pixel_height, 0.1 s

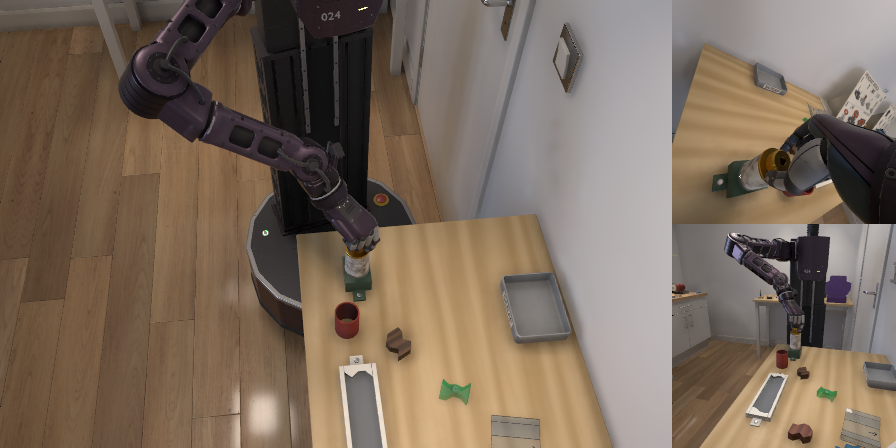R 28 1023 690, -1 100 1, 83 1 -56, 16, tips 14 19 104, 13 60 105, 6 36 55, -8 34 50, -18 33 45. Base. Camera 1146, -1 81 58, 100 1 0

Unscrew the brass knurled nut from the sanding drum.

R357241123500551500501t500500500i500500500m500500500r500500499l501500500 B500500500
